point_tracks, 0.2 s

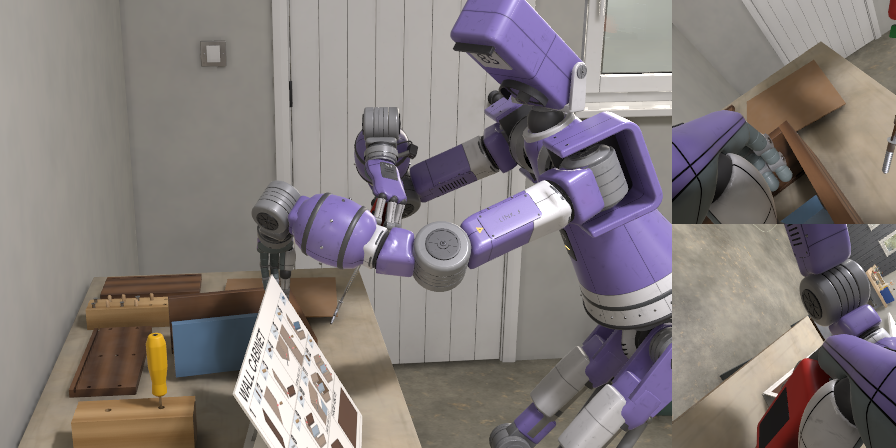R 81 20 1747, -29 94 19, 33 29 -90, 35, tips 2 22 122, 21 68 125, 4 74 126, -15 65 121. L -99 125 1727, 2 95 30, 16 29 -94, 42, tips 15 -19 124, 21 -76 125, 4 -75 126, -13 -76 121. Base. Camera 791, -1 -96 -29
0: (396.7, 173.8, 1.723)
1: (372.6, 229.6, 1.771)
2: (383.4, 238.1, 1.722)
3: (0.002, 0.022, 0.122)
4: (0.021, 0.068, 0.125)
5: (0.004, 0.074, 0.126)
6: (-0.015, 0.065, 0.121)
10: (279.9, 228.8, 1.691)
11: (283.9, 295.7, 1.697)
12: (280.5, 283.8, 1.756)
13: (0.015, -0.019, 0.124)
14: (0.021, -0.076, 0.125)
15: (0.004, -0.075, 0.126)
16: (-0.013, -0.076, 0.121)
base: (0.000, 0.000, 0.000)

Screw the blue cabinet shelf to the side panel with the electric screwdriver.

0: (396.8, 173.2, 1.723)
1: (374.0, 230.1, 1.764)
2: (381.9, 236.4, 1.728)
3: (0.012, 0.069, 0.100)
4: (0.020, 0.040, 0.113)
5: (0.004, 0.055, 0.119)
6: (-0.014, 0.062, 0.120)
10: (279.0, 237.4, 1.699)
11: (282.2, 304.0, 1.705)
12: (279.1, 292.1, 1.763)
14: (0.021, -0.075, 0.125)
